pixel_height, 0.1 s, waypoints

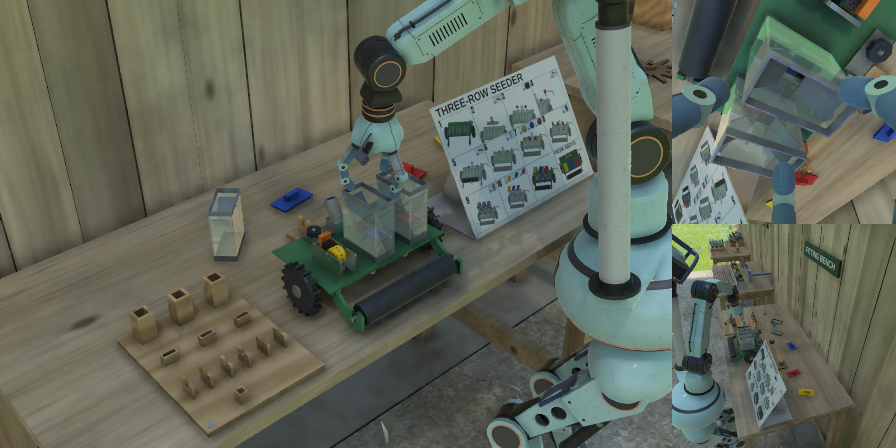R 47 818 1400, -3 99 14, -64 -12 76, 80, tips 0 -48 146, 42 24 146, -42 24 146. Base. Camera 1054, -2 55 84, 100 4 0

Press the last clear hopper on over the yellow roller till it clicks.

R375180235500499500501t500500500i500500500m500500500 B509540499
